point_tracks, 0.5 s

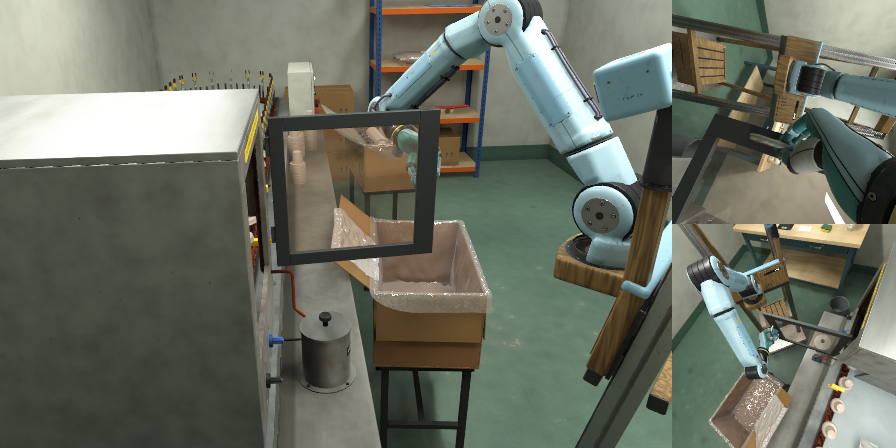R 190 -92 1258, -23 82 -53, 96 10 -26, 0, tips 13 45 122, 21 51 124, 4 50 123, -12 48 121, -26 51 109. Camera 1574, -2 -91 -41
0: (425.9, 143.9, 1.322)
1: (413.8, 182.3, 1.261)
2: (422.6, 183.0, 1.256)
3: (0.013, 0.045, 0.122)
4: (0.021, 0.051, 0.124)
5: (0.004, 0.050, 0.123)
6: (-0.012, 0.048, 0.121)
7: (-0.026, 0.051, 0.109)

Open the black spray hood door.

0: (427.2, 142.0, 1.329)
1: (415.1, 180.2, 1.269)
2: (423.8, 180.9, 1.264)
3: (0.013, 0.042, 0.122)
4: (0.021, 0.053, 0.125)
5: (0.004, 0.052, 0.123)
6: (-0.012, 0.051, 0.121)
7: (-0.025, 0.053, 0.109)
